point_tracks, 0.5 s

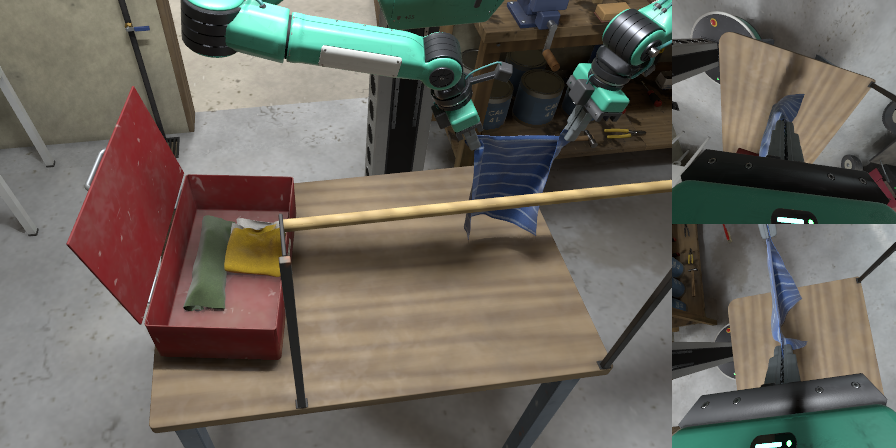R 260 -158 1117, 43 53 73, 15 76 -63, 2. L 452 -175 1130, -21 65 73, 23 76 -61, 2. Base. Camera 1091, 0 -64 -77
0: (454.1, 97.0, 1.029)
1: (470.3, 136.4, 1.123)
2: (473.6, 144.0, 1.110)
10: (603.4, 80.1, 1.043)
11: (572.4, 135.7, 1.124)
12: (567.0, 128.2, 1.137)
base: (0.000, 0.000, 0.000)

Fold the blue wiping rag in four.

0: (452.9, 96.9, 1.028)
1: (469.1, 136.1, 1.123)
2: (472.6, 144.2, 1.109)
10: (603.9, 80.0, 1.042)
11: (573.8, 135.8, 1.123)
12: (568.2, 128.0, 1.137)
base: (0.000, 0.000, 0.001)
